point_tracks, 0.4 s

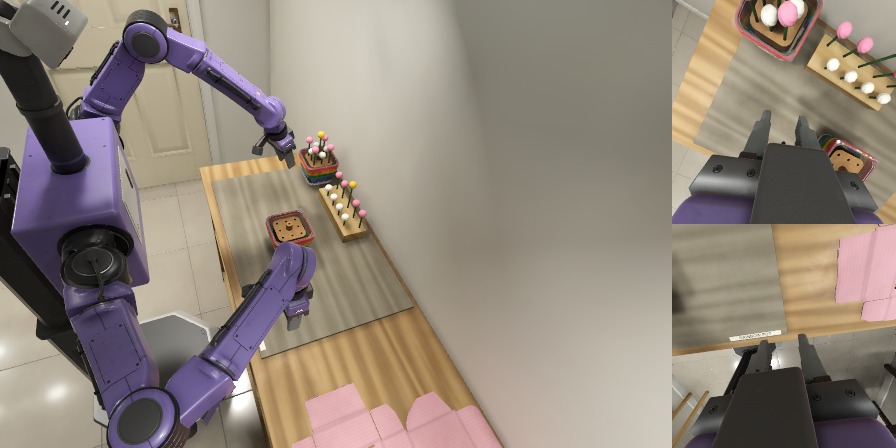R -109 217 869, -12 67 74, 41 71 -57, 40. L -164 -212 1225, 11 50 86, 67 60 -44, 37. Base. Camera 989, 12 -66 -74
0: (290.4, 287.8, 0.780)
1: (284.4, 304.5, 0.886)
2: (293.2, 326.3, 0.851)
10: (276.7, 133.5, 1.122)
11: (290.9, 163.6, 1.213)
12: (280.5, 154.6, 1.237)
base: (0.000, 0.000, 0.000)

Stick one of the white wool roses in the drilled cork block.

0: (290.0, 289.0, 0.778)
1: (284.1, 305.4, 0.884)
2: (292.8, 327.4, 0.850)
10: (277.0, 134.0, 1.119)
11: (291.2, 164.1, 1.210)
12: (280.7, 155.0, 1.235)
base: (0.000, 0.000, -0.206)
